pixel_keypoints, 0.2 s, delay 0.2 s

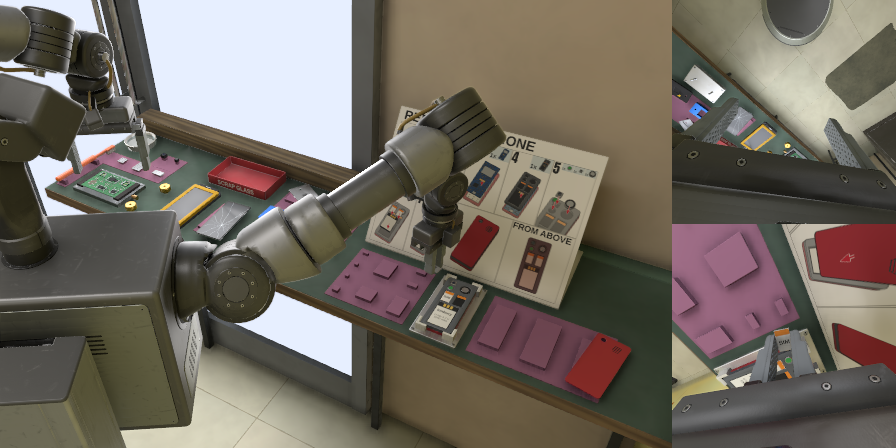R 204 85 1337, 1 79 61, 69 -45 57, 18. L -401 -107 1144, 1 79 61, -100 5 -4, 110. Base. Camera 941, -1 -79 -61

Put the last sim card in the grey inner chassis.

R614506479601576486615572474 L260319500 B500500500
